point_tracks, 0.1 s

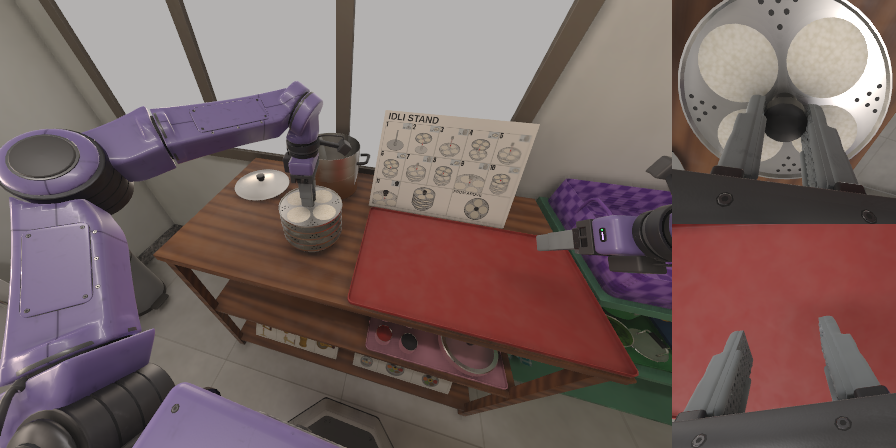R 404 36 397, 5 17 98, 100 6 -6, 54. L -70 -69 573, 0 70 71, -10 71 -70, 30. Base. Head 17 45. Camera 1285, 0 -71 -71
0: (654.8, 235.1, 0.278)
1: (541.2, 241.6, 0.399)
2: (585.3, 244.6, 0.394)
10: (303.2, 152.4, 0.487)
11: (306.0, 202.2, 0.555)
12: (309.5, 190.1, 0.590)
base: (0.000, 0.000, 0.000)
head: (0.296, 0.785)

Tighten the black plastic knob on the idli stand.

0: (655.3, 235.3, 0.278)
1: (541.5, 241.7, 0.399)
2: (585.6, 244.7, 0.394)
10: (304.0, 152.7, 0.487)
11: (305.5, 198.2, 0.567)
12: (311.6, 194.3, 0.578)
